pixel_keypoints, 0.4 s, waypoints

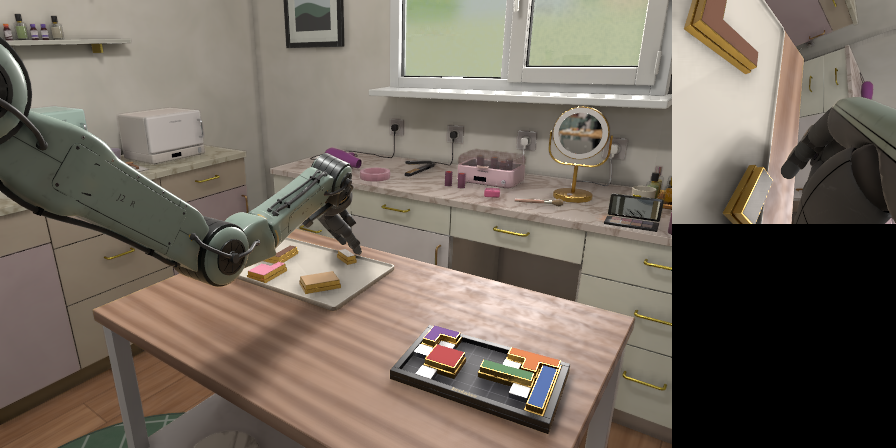R 31 48 1265, 48 75 46, -43 -26 86, 37, tips 19 17 148, 20 95 150, 8 52 90, -13 48 80. Base. Camera 520, -3 -94 -33

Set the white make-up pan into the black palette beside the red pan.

R486483498514541504504532498t500503500i500497500m500500499r500500500 B500500500
